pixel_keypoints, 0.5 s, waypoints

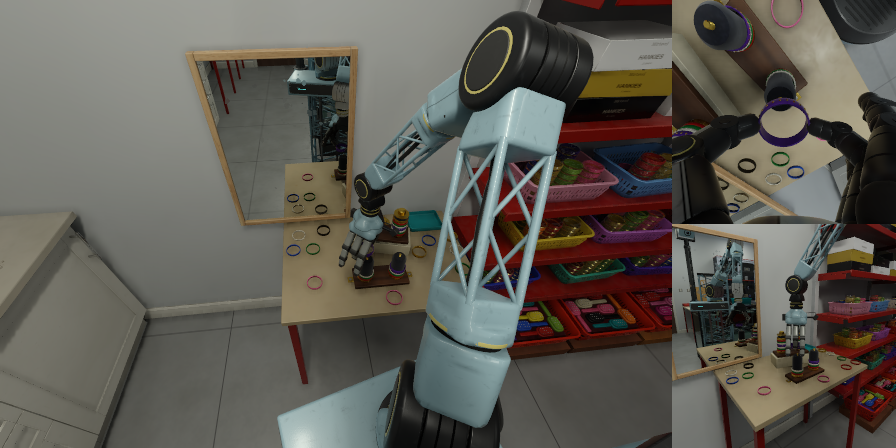R 101 87 1014, -1 72 70, -60 55 -58, 51, tips 0 -39 163, 30 94 176, 0 36 165, -30 95 177. Base. Camera 955, 0 -71 -71

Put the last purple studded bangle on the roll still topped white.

R534505511535534506526548515t500516494i500500500m500475490r500500500 B500500500
